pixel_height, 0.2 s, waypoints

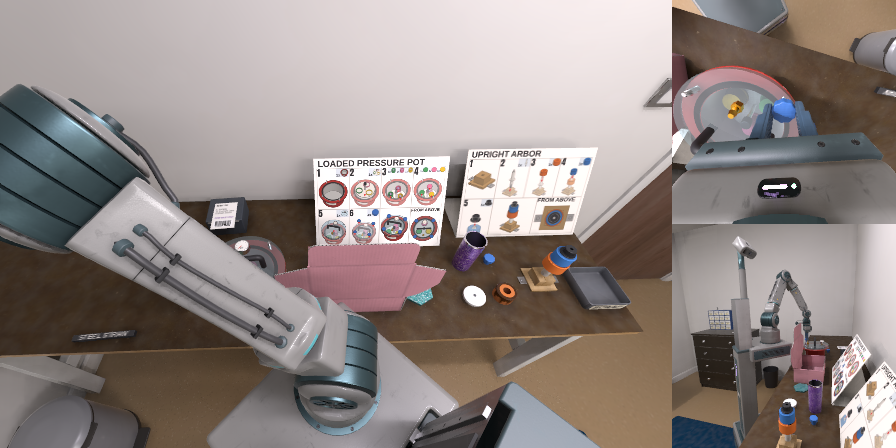R -305 665 332, -1 100 0, -93 -1 -37, 31. Base. Head -47 50. Camera 821, 1 77 64, 100 -1 0

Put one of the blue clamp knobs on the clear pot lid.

R211290154500561500469 B500500500
